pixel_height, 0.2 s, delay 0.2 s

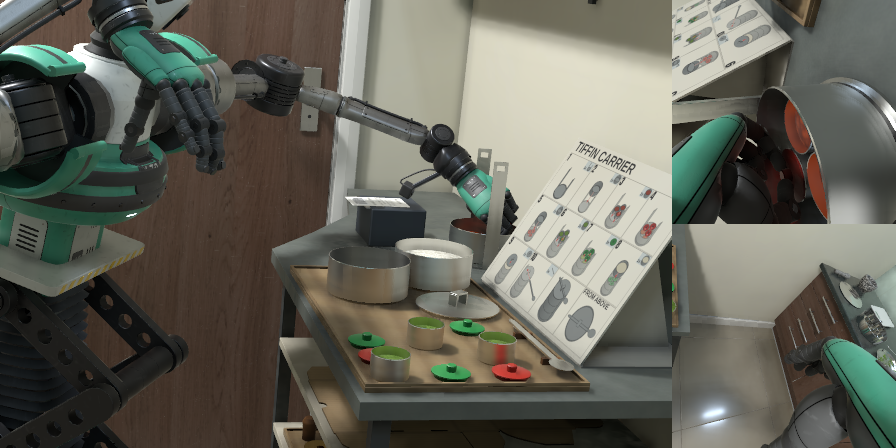R -164 224 1223, -1 100 1, 89 1 -46, 96, tips 15 -12 123, 21 106 124, 4 106 125, -13 107 122, -28 104 102. L 363 488 2050, 65 72 22, -25 -8 97, 2, tips 17 -34 106, 19 -57 107, 6 -45 63, -10 -43 57, -22 -42 51. Base. Camera 535, 2 23 97, 100 -8 0

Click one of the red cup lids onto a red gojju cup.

R172150311500500500500i500500500r500500500 L505232056501500501498t501495498i501505498m500500500r499500499l500500500 B500500500
